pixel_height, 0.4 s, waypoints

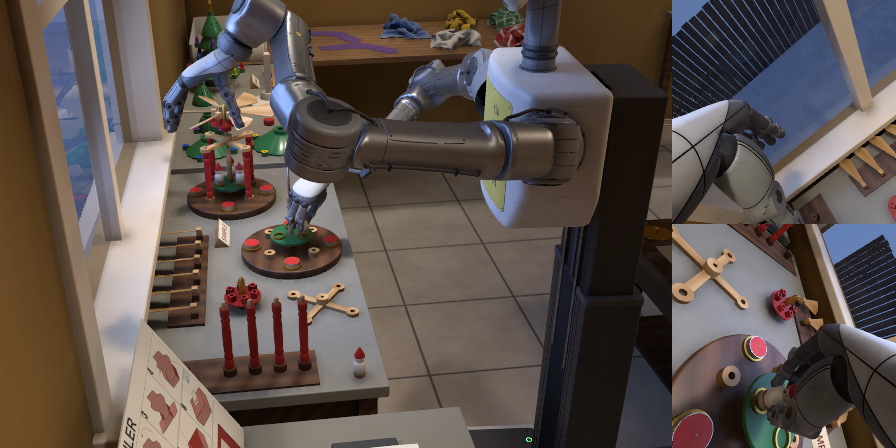R -98 917 1755, -25 94 22, -63 2 -78, 17, tips 16 32 134, 26 66 136, 6 65 135, -11 47 61. L -251 526 1422, 0 100 0, 100 0 3, 104, tips 9 10 133, 25 -112 135, 6 -113 135, -11 -113 131. Base. Camera 1015, -1 47 89, 100 2 0

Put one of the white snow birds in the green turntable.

R301222097497505497486t500512497i499492498m501496498r500500500 L206120489500500500500
